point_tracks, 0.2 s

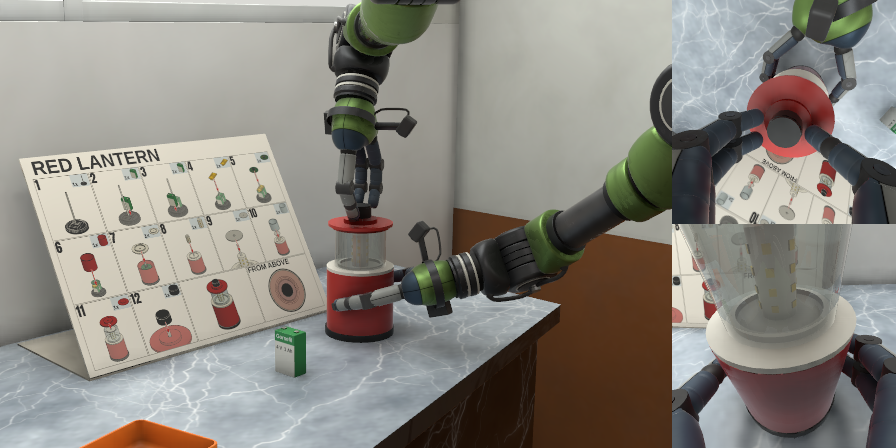R 40 103 1349, -79 19 59, 56 -17 81, 89, tips 0 -53 146, 12 53 147, -12 53 147. L 33 -29 1326, 7 93 37, -35 37 -86, 37, tips 0 28 145, 12 -26 147, -12 -26 146. Base. Camera 1095, 0 -98 -21
0: (433.6, 281.5, 1.278)
1: (341.7, 303.6, 1.305)
2: (382.5, 286.2, 1.393)
3: (0.000, -0.053, 0.146)
4: (0.012, 0.053, 0.147)
5: (-0.012, 0.053, 0.147)
10: (353.3, 120.1, 1.281)
11: (351.8, 209.5, 1.301)
12: (364.9, 195.3, 1.350)
13: (0.000, 0.028, 0.145)
14: (0.012, -0.026, 0.147)
15: (-0.012, -0.026, 0.146)
base: (0.000, 0.000, 0.000)

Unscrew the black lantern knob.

0: (433.7, 281.8, 1.279)
1: (344.8, 302.7, 1.311)
2: (380.1, 287.7, 1.387)
3: (0.000, -0.018, 0.141)
4: (0.012, 0.024, 0.145)
5: (-0.012, 0.024, 0.145)
10: (345.9, 120.0, 1.290)
11: (341.5, 208.4, 1.312)
12: (374.8, 197.7, 1.339)
13: (0.000, 0.027, 0.145)
15: (-0.012, -0.027, 0.146)
